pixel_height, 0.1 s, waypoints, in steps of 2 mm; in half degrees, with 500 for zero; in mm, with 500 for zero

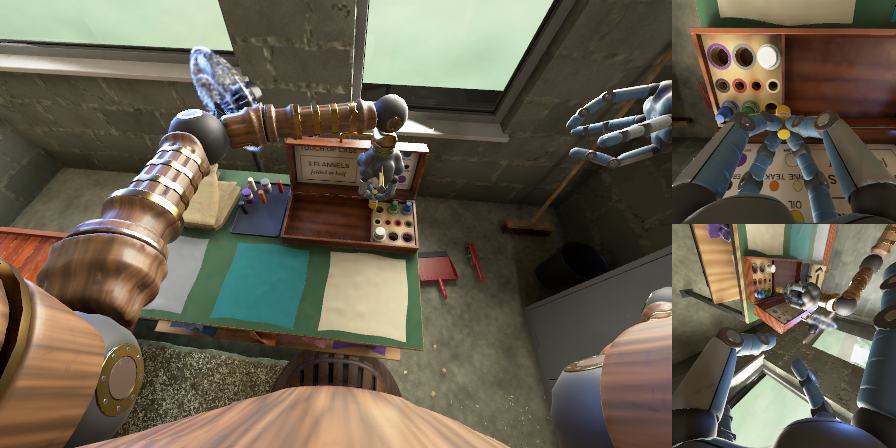R 536 387 468, -80 56 22, -28 -67 69, 40, tips 0 -30 179, 146 0 157, 0 30 179, -146 0 157. L 123 654 531, 0 100 0, -77 0 -64, 13, tips 0 17 178, 17 0 178, 0 -16 178, -15 0 179. Camera 1630, 0 85 53, 100 0 0

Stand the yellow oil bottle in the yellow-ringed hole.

R578136622500500500499i500500501m500500500r500500500 L382193482501500500487t500494497i488500493m500510494r511500494
